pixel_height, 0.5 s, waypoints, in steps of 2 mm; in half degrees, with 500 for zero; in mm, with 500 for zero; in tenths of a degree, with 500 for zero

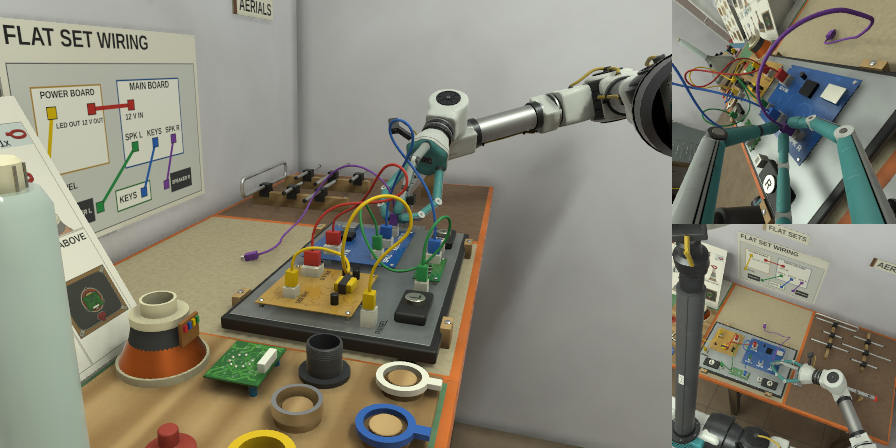R 105 237 843, -40 50 -77, 7 85 51, 11, tips 0 -14 201, 16 3 202, -5 2 199. Base. Camera 1042, 0 29 96, 100 -1 0

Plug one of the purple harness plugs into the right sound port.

R398214402499500500489t500522493i488499496m502504500 B500500500
